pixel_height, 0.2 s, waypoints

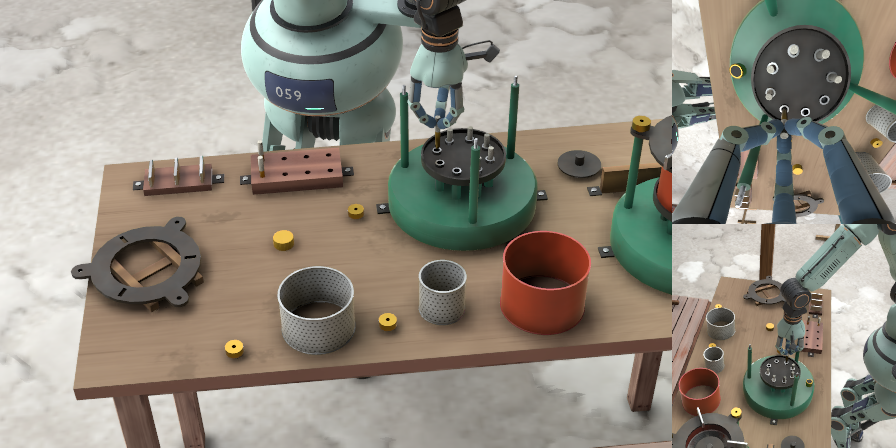R 119 1113 1538, -1 100 0, -31 0 -95, 3, tips 0 -9 146, 9 5 146, -8 5 146. Base. Camera 1289, -3 66 75, 100 5 0

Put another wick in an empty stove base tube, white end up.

R437123166500500500515t500521486i473486479m526484479
